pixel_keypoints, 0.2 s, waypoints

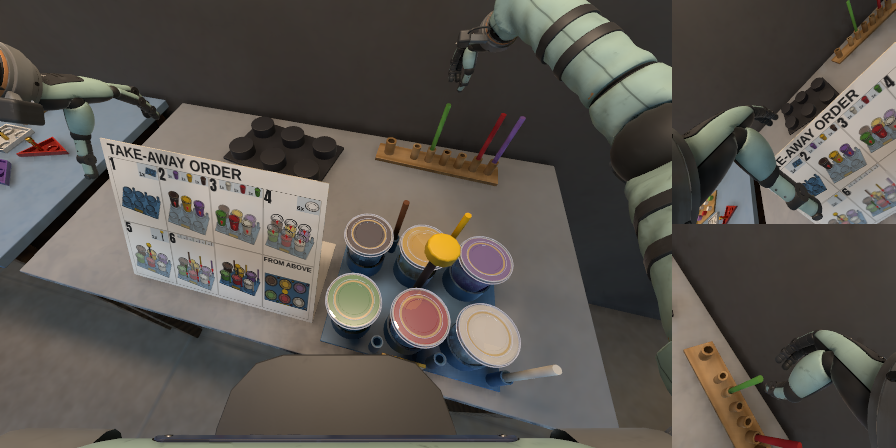R 270 -315 606, 0 56 83, -2 -83 56, 27, tips 12 19 104, 20 60 105, 5 59 105. L -294 -112 385, 0 55 83, -24 81 -54, 81, tips 13 24 95, 18 -102 96, 3 -103 97. Base. Head 0 52. Camera 583, 0 -55 -83

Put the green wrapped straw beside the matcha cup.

R643186508623293504617273510t500500500 L218243499t500500500i500500500m500500500 B500500500
